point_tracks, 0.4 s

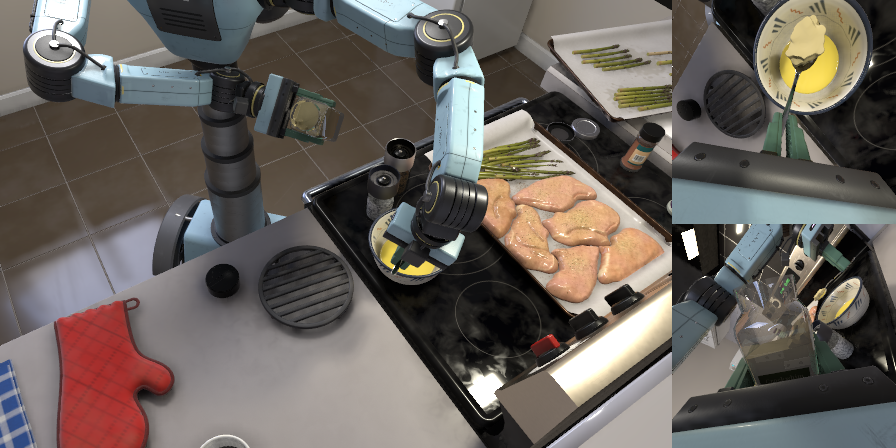R -25 -193 1020, 92 34 -20, -31 94 16, 63. L 112 61 924, -25 43 87, 87 49 1, 8. Camera 890, 4 -61 -79
0: (265.2, 102.5, 1.045)
1: (328.5, 99.4, 1.014)
2: (315.1, 142.0, 1.027)
10: (428.5, 229.2, 0.819)
11: (407.5, 262.5, 0.924)
12: (393.5, 254.7, 0.923)

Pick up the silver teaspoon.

0: (265.2, 101.7, 1.045)
1: (327.7, 101.4, 1.014)
2: (316.0, 138.6, 1.026)
10: (435.3, 210.9, 0.826)
11: (408.1, 256.9, 0.914)
12: (395.1, 248.9, 0.915)
